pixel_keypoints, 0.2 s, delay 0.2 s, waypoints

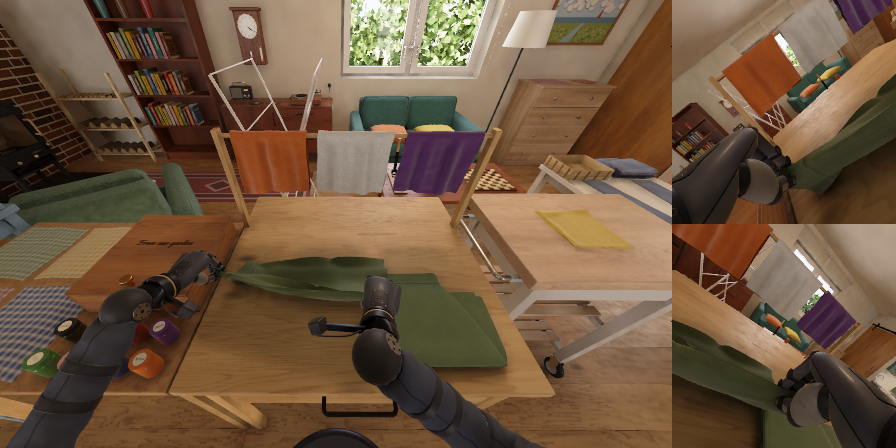R 88 180 551, 10 42 90, 22 -90 39, 0, tips 15 44 122, 22 55 127, 3 53 125, -12 47 122, -28 49 110. L -328 135 627, 11 37 92, -21 91 -35, 0, tips 17 -39 124, 22 -55 127, 2 -46 125, -12 -47 122, -27 -49 109. Base. Head 0 41. Camera 1436, 0 -75 -66

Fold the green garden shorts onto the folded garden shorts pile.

R538621524534636515535624517t505529484i497476489m501492496r500500500l500500500 L351582497380597497383586497t503465481i496527487m502506495r500500500l500499500 B500500500
